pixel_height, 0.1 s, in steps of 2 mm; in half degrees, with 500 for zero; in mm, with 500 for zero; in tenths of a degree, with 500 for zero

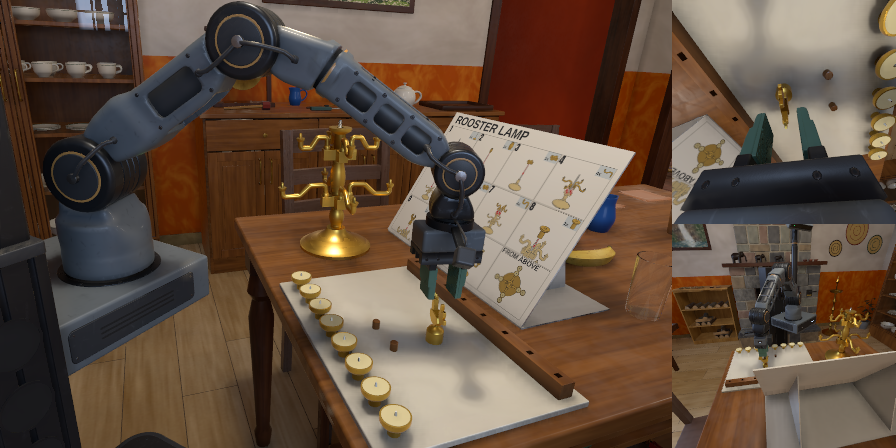R 178 343 665, 0 100 -1, -99 0 -17, 32. Base. Camera 1211, 1 35 94, 100 -4 0

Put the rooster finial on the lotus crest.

R439289431 B500500500
